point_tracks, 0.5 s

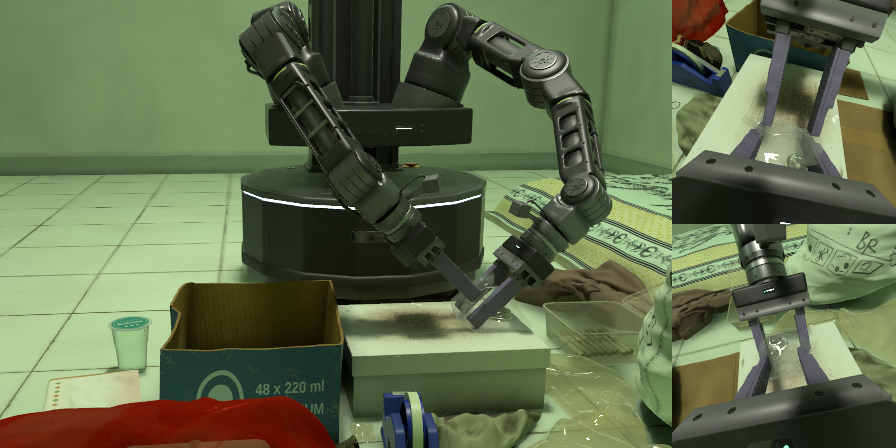R 214 103 1187, 70 67 23, 12 21 -97, 46. L 222 145 1195, -71 70 7, -12 -21 97, 59. Camera 511, 1 -98 -21
0: (415.9, 236.9, 1.160)
1: (459.7, 279.9, 1.220)
2: (471.4, 291.8, 1.155)
10: (522.0, 260.0, 1.187)
11: (462.3, 303.1, 1.233)
12: (476.7, 318.9, 1.156)

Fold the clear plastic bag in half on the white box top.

0: (419.0, 237.1, 1.160)
1: (462.5, 280.2, 1.220)
2: (474.4, 292.2, 1.155)
10: (521.3, 261.1, 1.188)
11: (461.9, 304.3, 1.235)
12: (476.2, 320.2, 1.158)
